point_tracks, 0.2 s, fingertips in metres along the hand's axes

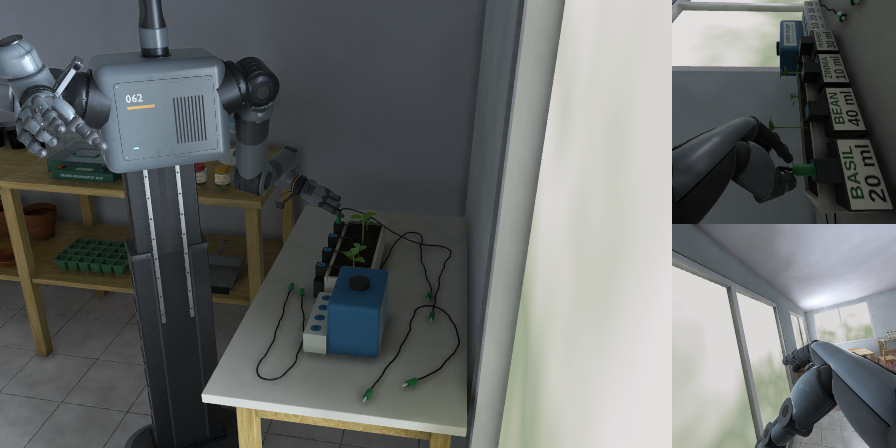R -408 -135 1035, 75 63 -20, -24 -2 -97, 96, tips 17 -13 122, 29 106 123, 6 107 125, -18 107 121. L 10 -40 2097, 81 46 37, -36 -13 93, 6, tips 16 -32 124, 25 -63 126, 6 -44 72, -13 -41 63. Base. Camera 997, 1 -90 -43
0: (26.5, 93.2, 1.059)
1: (98.2, 143.0, 1.091)
2: (52.3, 131.9, 0.978)
3 thumb: (0.017, -0.013, 0.122)
4 index: (0.029, 0.106, 0.123)
5 middle: (0.006, 0.107, 0.125)
6 ring: (-0.018, 0.107, 0.121)
10: (307.1, 192.7, 2.052)
11: (336.5, 210.0, 2.108)
12: (339.4, 210.9, 2.085)
13 thumb: (0.016, -0.032, 0.124)
14 index: (0.025, -0.063, 0.126)
15 middle: (0.006, -0.044, 0.072)
16 ring: (-0.013, -0.041, 0.063)
base: (0.000, 0.000, 0.000)

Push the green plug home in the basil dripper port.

0: (26.5, 93.3, 1.059)
1: (98.2, 143.1, 1.091)
2: (52.2, 132.0, 0.978)
10: (303.5, 192.5, 2.047)
11: (332.4, 209.8, 2.110)
12: (336.6, 211.0, 2.075)
13 thumb: (0.017, -0.023, 0.123)
14 index: (0.025, -0.069, 0.125)
15 middle: (0.006, -0.044, 0.074)
16 ring: (-0.013, -0.041, 0.067)
